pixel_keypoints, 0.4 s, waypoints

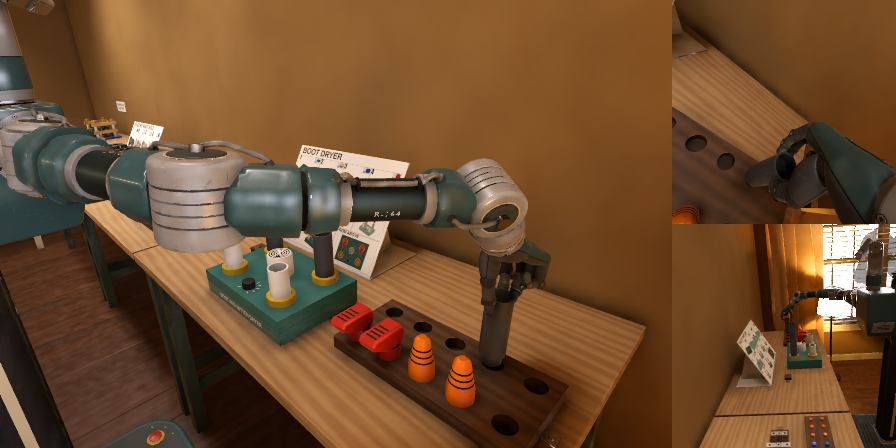R 252 117 610, 5 93 37, 74 -29 61, 36, tips 15 20 124, 24 70 125, 6 71 125, -10 40 65, -21 39 58. Base. Camera 498, -5 -93 -37

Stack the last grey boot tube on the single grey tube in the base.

R632437529621553531630539523t501519496i499491498m500491497r500500496l500500496 B500500500
